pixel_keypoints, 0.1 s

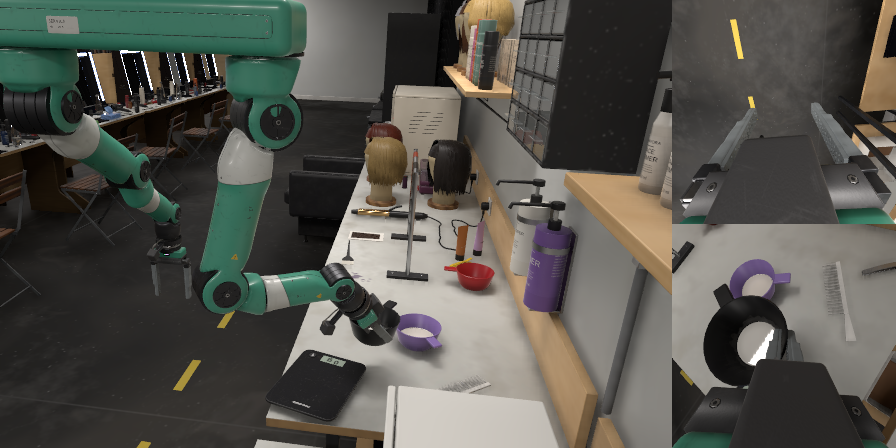R 114 257 1212, 47 58 67, 36 57 -74, 7. L -470 197 1513, -3 94 35, 99 8 -12, 80. Base. Camera 782, 3 -94 -35

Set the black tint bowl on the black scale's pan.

R526628500547659498551668502 L334543500354603500321598500 B463530500
